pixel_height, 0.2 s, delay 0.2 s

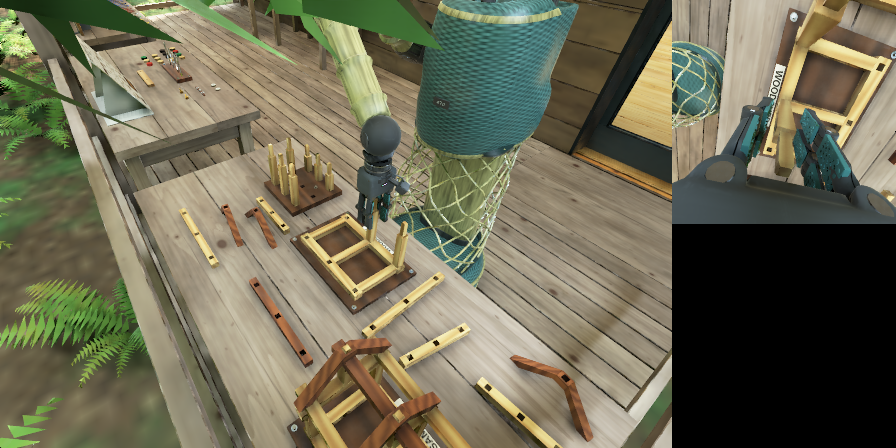R 95 621 684, 0 100 -1, -82 -1 -58, 38. Base. Camera 743, 0 69 72, 100 0 0

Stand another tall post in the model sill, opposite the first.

R372209138500500500500 B500500500
